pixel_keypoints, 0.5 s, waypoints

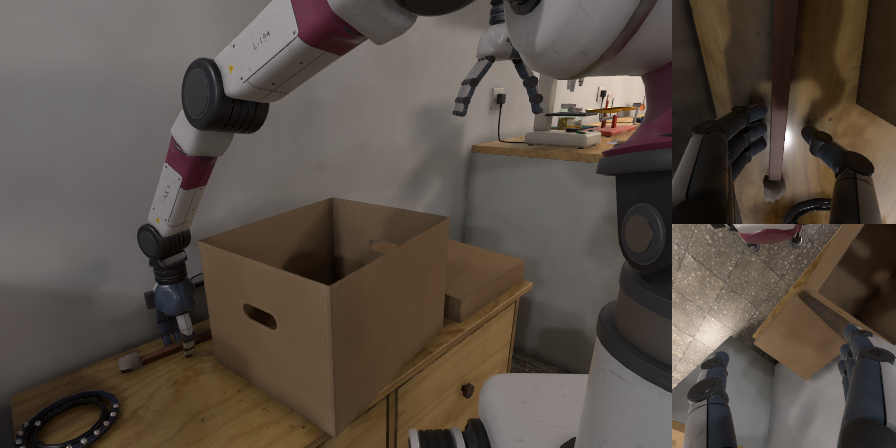R 320 -231 773, 3 95 31, -100 1 7, 126, tips 0 -75 145, 23 74 147, 0 74 147, -23 74 147. L -319 247 815, 3 95 31, 62 22 -75, 39, tips 0 30 145, 23 -27 146, 0 -28 146, -23 -28 146. Camera 492, -3 -95 -31

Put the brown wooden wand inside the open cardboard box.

L338598500351683507344668493t500491500i500509500m500508500r500508500
